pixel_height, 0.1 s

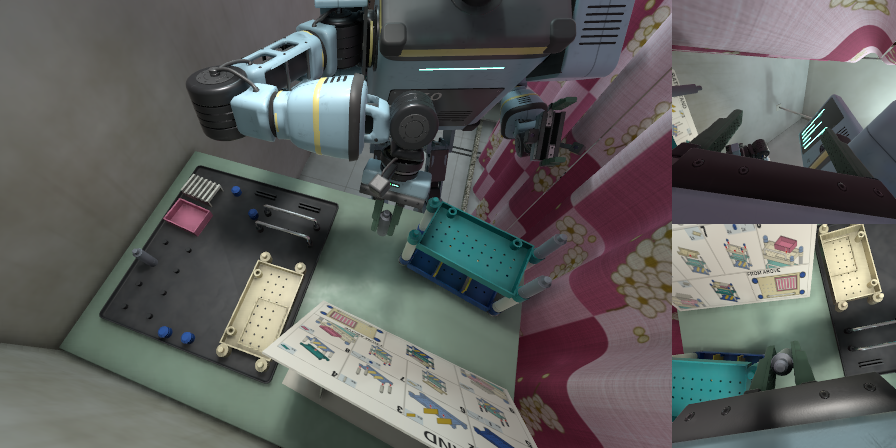R 72 542 273, -15 91 -39, -95 -1 32, 21. L 463 518 479, -25 -80 -54, 10 -58 81, 110. Base. Camera 741, -3 89 46, 100 3 0

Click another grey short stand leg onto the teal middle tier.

R406221209500500500479 L563130224500500500500
